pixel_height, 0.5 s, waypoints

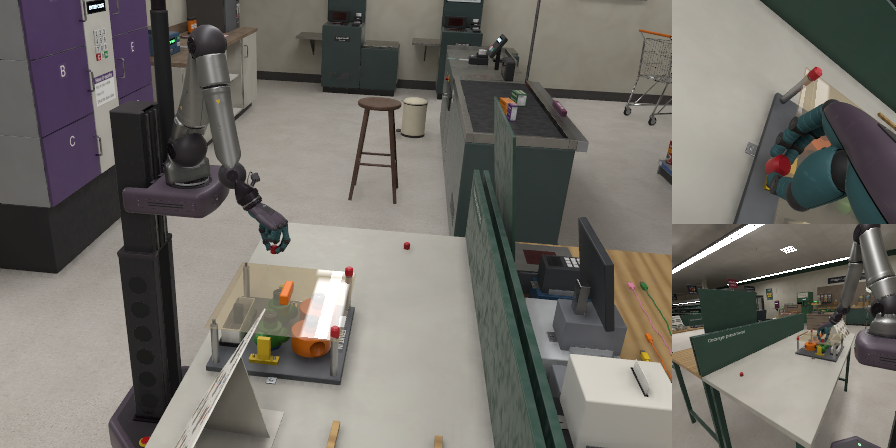R -147 797 1625, 0 100 -1, 97 0 -24, 14, tips 15 32 124, 23 61 125, 6 61 125, -10 43 56, -22 42 51. Base. Camera 964, 1 40 91, 100 -4 0

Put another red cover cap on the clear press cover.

R245252165501486501487t501516495i499493498m500492497r500500500l501499501 B500500500
